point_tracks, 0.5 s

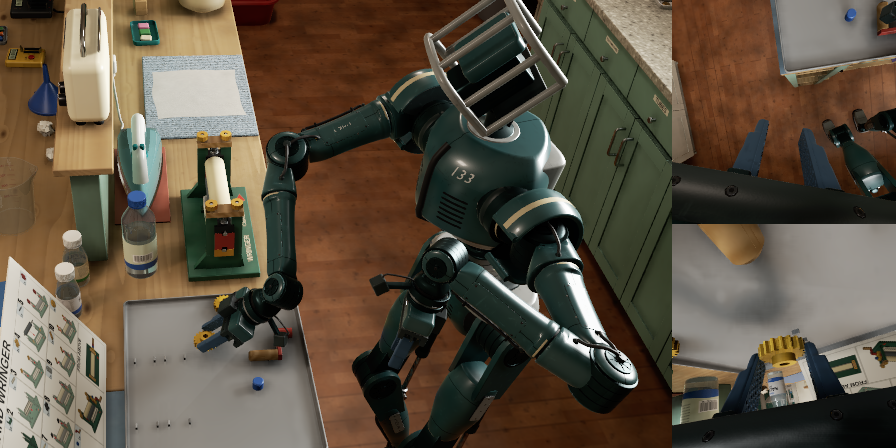R -260 226 1805, -76 47 45, -7 62 -78, 43. L 105 222 1538, -33 79 52, 16 -50 85, 34. Base. Camera 2286, 9 -75 -65
0: (248.7, 310.2, 1.751)
1: (208.7, 324.4, 1.829)
2: (202.8, 347.1, 1.780)
10: (422.8, 300.5, 1.475)
11: (397.9, 342.8, 1.561)
12: (394.7, 362.4, 1.515)
base: (0.000, 0.000, 0.000)

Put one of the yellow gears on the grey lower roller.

0: (245.3, 235.8, 1.761)
1: (208.8, 264.6, 1.831)
2: (202.2, 276.9, 1.785)
10: (422.8, 300.3, 1.475)
11: (397.9, 342.6, 1.561)
12: (394.8, 362.2, 1.515)
